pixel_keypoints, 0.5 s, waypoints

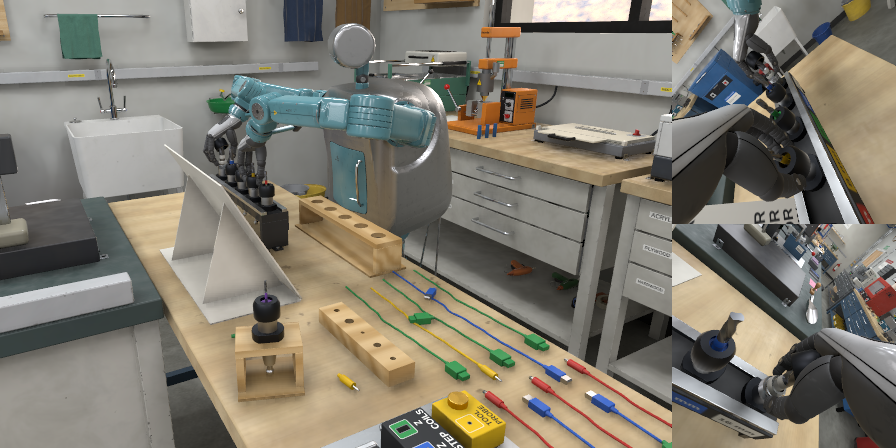R -343 -193 1643, 0 94 34, -93 12 -33, 26, tips 15 26 124, 24 67 126, 6 67 125. L -217 -119 1430, 0 94 33, 65 25 -71, 33, tips 16 -23 124, 24 -71 125, 6 -71 125. Base. Camera 521, 0 -94 -34

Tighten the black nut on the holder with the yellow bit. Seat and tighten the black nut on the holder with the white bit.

R384345499391406488383403510t500500500i500500499m500500500 L415365500414434502420429499t501477494i499512497m500510497 B500500500
